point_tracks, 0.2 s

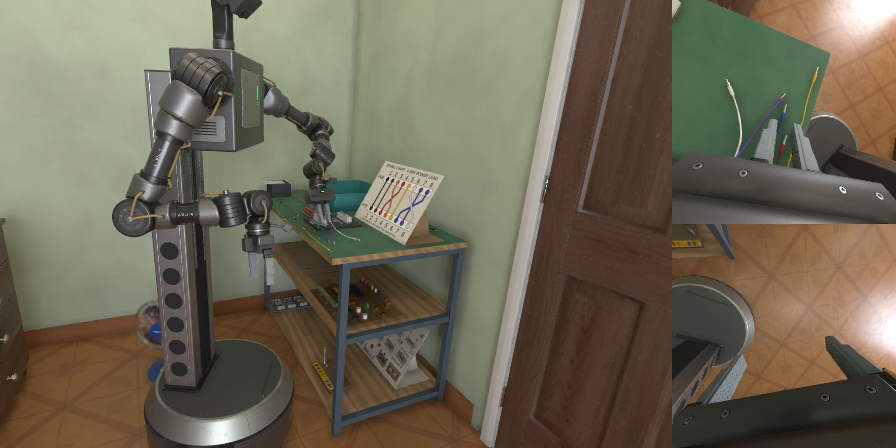R -210 148 1088, 5 99 9, 53 5 -84, 110. L -42 -15 1482, 20 97 -15, -85 9 -53, 20. Base. Camera 1265, 5 -96 -28
0: (257.5, 233.4, 1.078)
1: (252.4, 272.1, 1.143)
2: (269.6, 279.6, 1.033)
10: (318.0, 189.3, 1.500)
11: (319.5, 219.6, 1.471)
12: (328.5, 218.7, 1.492)
base: (0.000, 0.000, 0.000)

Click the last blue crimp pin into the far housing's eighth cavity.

0: (257.5, 233.4, 1.078)
1: (252.4, 272.1, 1.143)
2: (269.6, 279.6, 1.034)
10: (318.1, 194.1, 1.501)
11: (319.3, 224.6, 1.472)
12: (328.9, 223.5, 1.493)
